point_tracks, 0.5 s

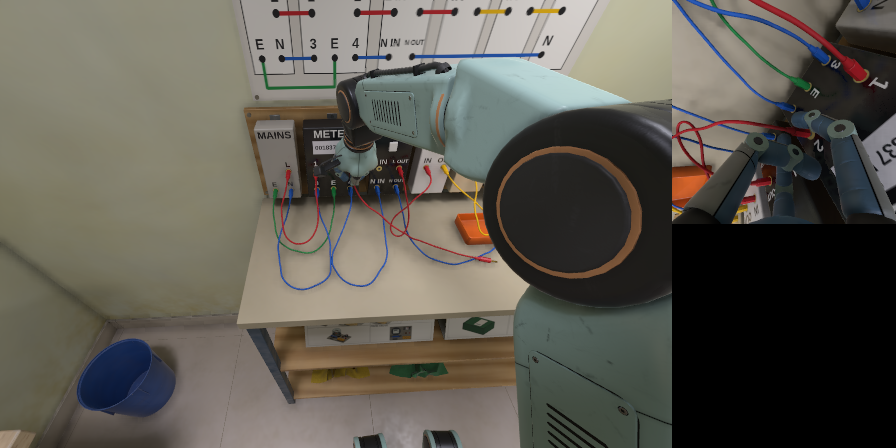R 40 -108 662, -2 35 94, -5 -93 35, 28, tips 0 28 102, 17 9 146, -16 10 147. Base. Camera 535, 0 -70 -72
0: (356.1, 149.4, 0.550)
1: (352.1, 187.9, 0.654)
2: (350.7, 170.6, 0.671)
3: (0.000, 0.028, 0.102)
4: (0.017, 0.009, 0.146)
5: (-0.016, 0.010, 0.147)
base: (0.000, 0.000, 0.000)

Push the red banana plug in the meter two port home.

0: (356.0, 149.3, 0.551)
1: (351.7, 183.4, 0.659)
2: (351.0, 174.9, 0.667)
3: (0.000, 0.028, 0.103)
4: (0.000, -0.001, 0.137)
5: (0.001, -0.001, 0.137)
